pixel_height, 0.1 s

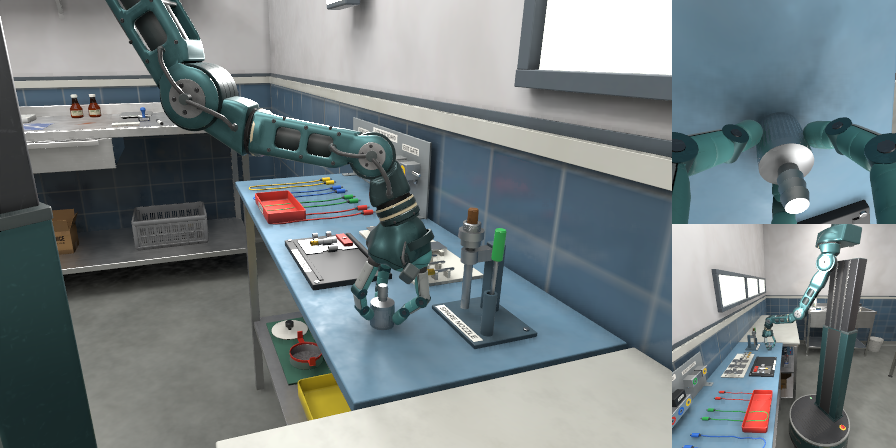R 71 378 694, -18 98 12, -86 -21 46, 35, tips 0 -27 152, 22 13 152, -22 13 152. Base. Camera 406, 0 32 95, 100 0 0

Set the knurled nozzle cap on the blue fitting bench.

R382306030500501500502t500499500i500501500m500500500 B500500500
